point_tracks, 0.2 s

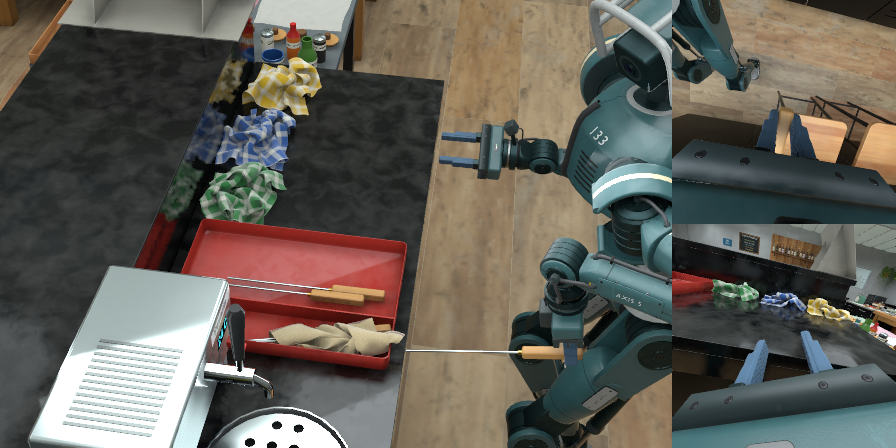R 238 -164 2165, -99 -10 11, 13 -91 39, 47. L 393 215 1666, 20 75 64, -19 67 -72, 17. Base. Camera 1359, 1 -74 -67
0: (500.7, 152.1, 2.151)
1: (443.5, 161.0, 2.152)
2: (446.3, 133.6, 2.178)
10: (566.6, 301.6, 1.590)
11: (570.1, 360.2, 1.653)
12: (570.7, 343.2, 1.680)
base: (0.000, 0.000, 0.000)

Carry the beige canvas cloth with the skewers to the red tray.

0: (500.6, 152.1, 2.151)
1: (443.4, 161.1, 2.152)
2: (446.2, 133.8, 2.178)
10: (567.0, 300.3, 1.589)
11: (570.2, 358.6, 1.652)
12: (571.9, 343.9, 1.675)
